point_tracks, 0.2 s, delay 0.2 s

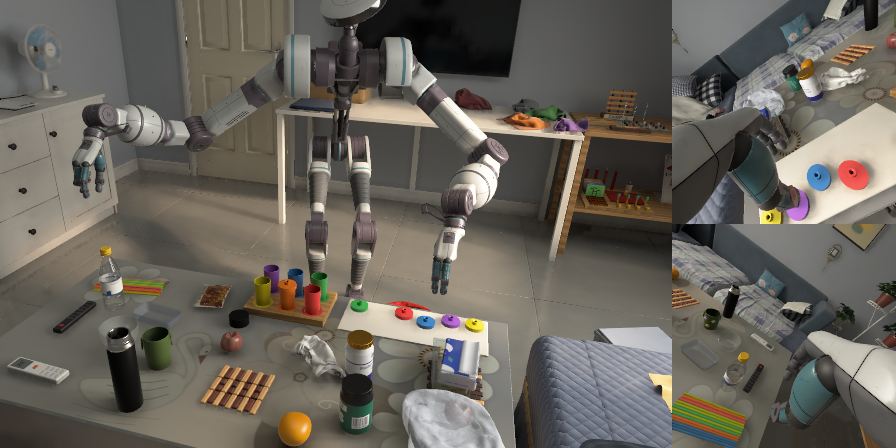R -796 -112 1685, -4 94 34, -19 33 -92, 27, tips 21 25 153, 22 90 154, 9 54 93. L 318 177 1590, -3 91 41, 25 -39 89, 67, tips 21 -14 153, 30 -102 155, 6 -102 154. Camera 967, 3 -91 -41
0: (86.5, 152.5, 1.644)
1: (95.6, 186.9, 1.707)
2: (86.6, 190.7, 1.663)
3: (0.021, 0.025, 0.153)
4: (0.022, 0.090, 0.154)
5: (0.009, 0.054, 0.093)
10: (443.0, 245.5, 1.541)
11: (439.3, 273.6, 1.629)
12: (437.3, 287.4, 1.551)
13: (0.021, -0.014, 0.153)
14: (0.030, -0.102, 0.155)
15: (0.006, -0.102, 0.154)

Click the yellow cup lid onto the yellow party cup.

0: (86.4, 152.6, 1.644)
1: (95.6, 186.9, 1.707)
2: (86.6, 190.7, 1.664)
3: (0.021, 0.026, 0.153)
5: (0.009, 0.054, 0.092)
10: (470.0, 260.8, 1.551)
11: (464.0, 287.8, 1.639)
12: (464.9, 302.5, 1.560)
13: (0.021, -0.015, 0.153)
14: (0.030, -0.101, 0.155)
